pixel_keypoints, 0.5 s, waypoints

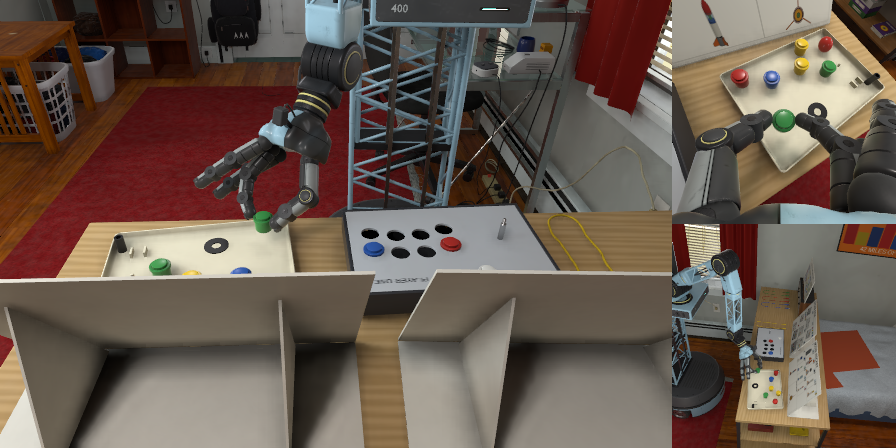R -117 -20 811, -40 91 -9, -87 -35 34, 30, tips 0 -28 176, 30 116 164, 0 25 177, -30 114 165. Camera 537, 0 -81 -59

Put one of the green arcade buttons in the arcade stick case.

R502350446495462442474454429t500503499i500499500m500497499r500496502
